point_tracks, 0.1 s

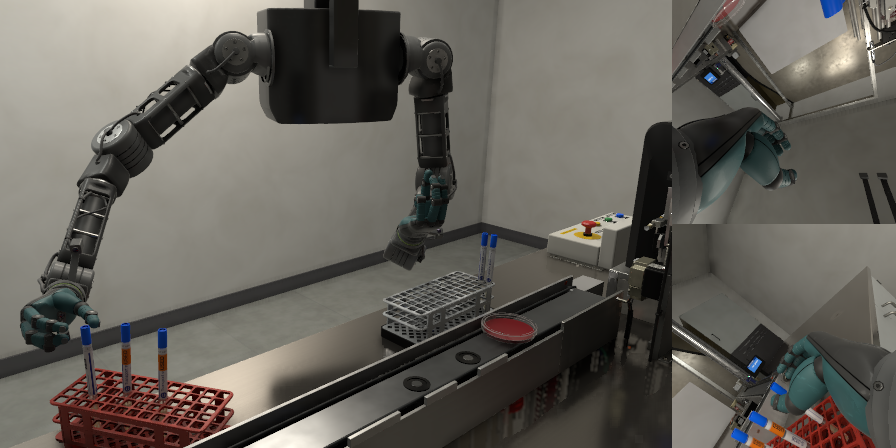R -373 148 852, 81 19 -55, -58 17 -80, 33, tips 15 23 124, 24 71 125, 7 71 125, -10 40 66. L 190 -88 1167, 1 -94 -35, -21 -35 91, 30, tips 15 -24 124, 23 -70 125, 7 -69 125, -10 -41 66. Base. Camera 1398, 1 -96 -28
0: (31.1, 304.0, 0.918)
1: (92.3, 320.6, 0.873)
2: (57.9, 332.1, 0.831)
3: (0.015, 0.023, 0.124)
4: (0.024, 0.071, 0.125)
5: (0.007, 0.071, 0.125)
6: (-0.010, 0.040, 0.066)
10: (427.5, 235.2, 1.210)
11: (427.2, 175.1, 1.190)
12: (436.3, 182.2, 1.145)
13: (0.015, -0.024, 0.124)
14: (0.023, -0.070, 0.125)
15: (0.007, -0.069, 0.125)
16: (-0.010, -0.041, 0.066)
base: (0.000, 0.000, 0.000)

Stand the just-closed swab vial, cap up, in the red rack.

0: (21.0, 292.3, 0.929)
1: (81.1, 308.0, 0.884)
2: (46.2, 318.9, 0.841)
3: (0.015, 0.022, 0.124)
5: (0.007, 0.072, 0.125)
10: (427.4, 235.1, 1.210)
11: (427.1, 175.1, 1.190)
12: (436.2, 182.1, 1.145)
16: (-0.010, -0.040, 0.066)
